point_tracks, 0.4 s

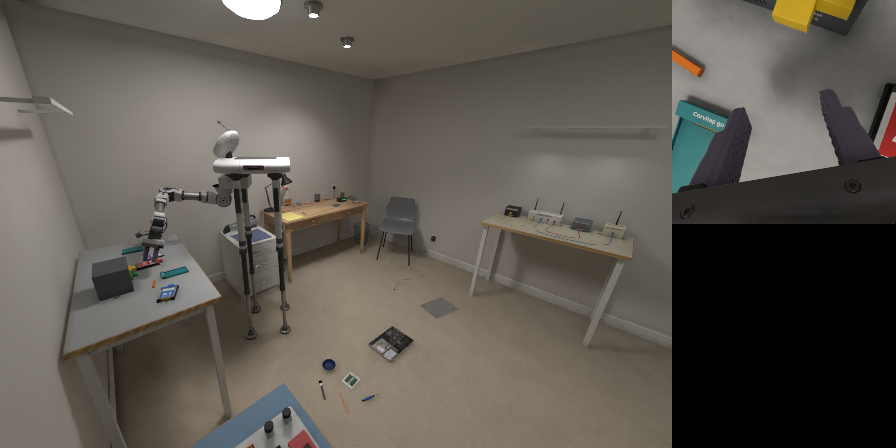R -1072 206 1461, -14 98 -12, -96 -11 26, 55. Base. Camera 784, 2 -94 -33
0: (153.2, 238.2, 1.475)
1: (153.4, 259.8, 1.451)
2: (143.4, 257.9, 1.470)
base: (0.000, 0.000, 0.000)

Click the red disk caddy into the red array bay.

0: (150.7, 236.4, 1.481)
1: (158.6, 256.6, 1.490)
2: (144.8, 257.1, 1.481)
